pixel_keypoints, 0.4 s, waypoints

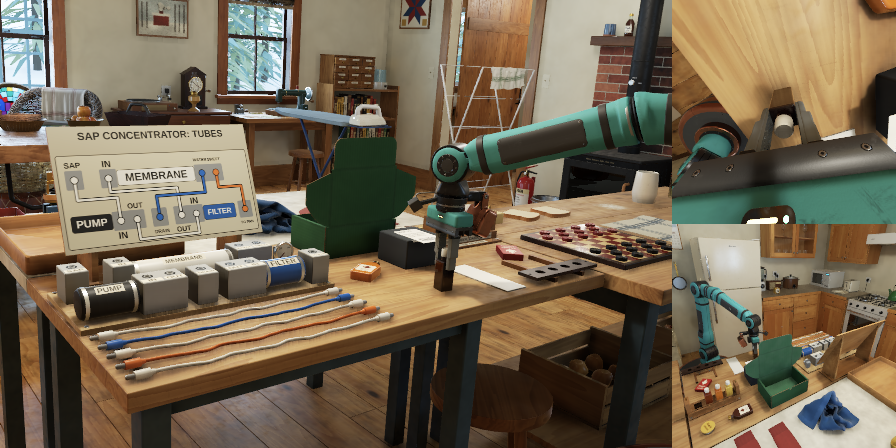R 245 85 1528, -5 97 23, -45 -23 86, 31. Base. Camera 495, 5 -97 -24

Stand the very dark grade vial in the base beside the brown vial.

R614438491612520500607516482 B500500500
